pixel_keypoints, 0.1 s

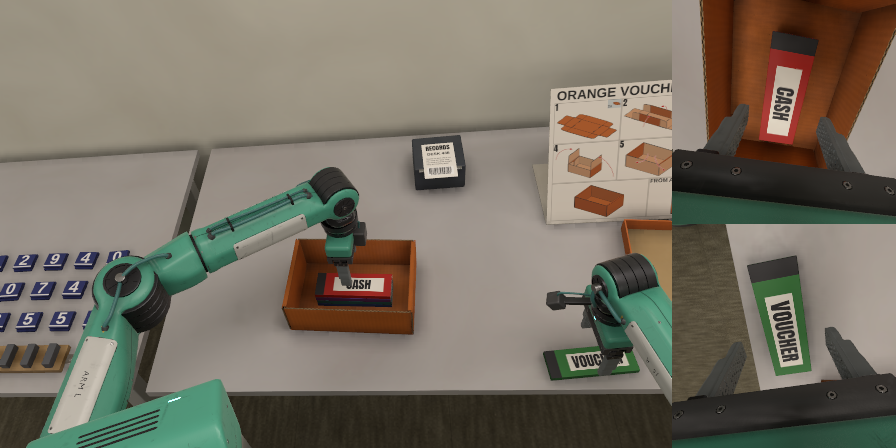R 468 219 1050, 13 64 76, -4 -76 65, 84. L 25 80 1176, 14 64 75, 12 -77 63, 72. Base. Camera 1070, -14 -63 -76

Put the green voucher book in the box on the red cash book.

R769638520764727520745651518 L503501500
